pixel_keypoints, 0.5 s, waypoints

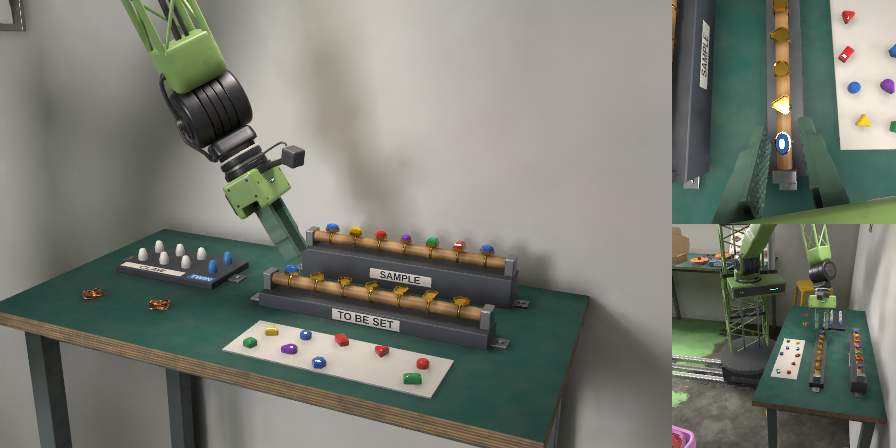R -54 46 1032, 50 86 12, -23 26 -94, 28. Camera 432, 0 -95 -30

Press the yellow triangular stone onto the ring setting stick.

R417454432450558464457575462
